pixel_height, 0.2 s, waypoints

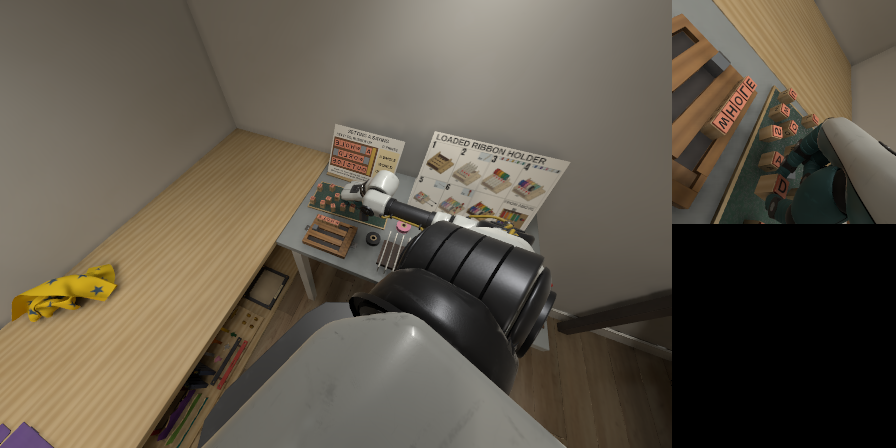R 62 666 542, 12 96 24, -89 0 45, 6, tips 15 31 124, 16 60 125, 7 44 65, -10 41 57, -22 40 53. Base. Head -44 55. Camera 737, 0 82 57, 100 0 0

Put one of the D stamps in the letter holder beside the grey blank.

R347205086500473500494t502517495i502484494m500501499r500500500l500500499 B501500501 E501500
